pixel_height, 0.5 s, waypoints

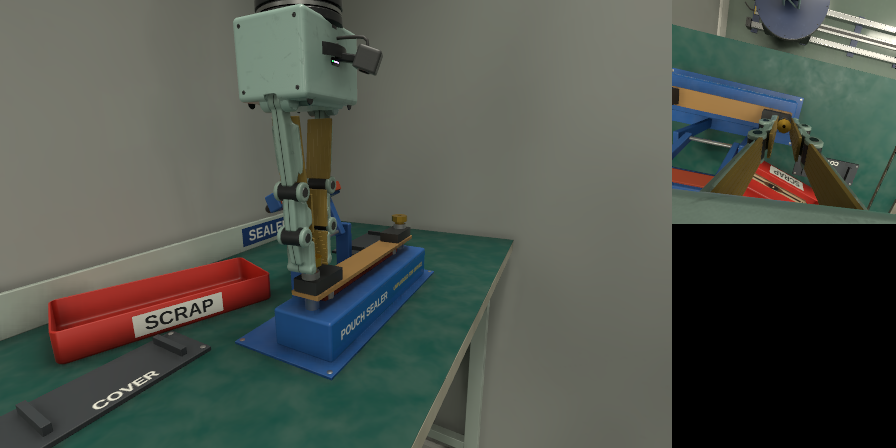R -35 125 412, 0 100 0, -45 0 -89, 24. Camera 257, -1 23 97, 100 3 0

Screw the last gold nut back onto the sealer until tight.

R309248131500593500476
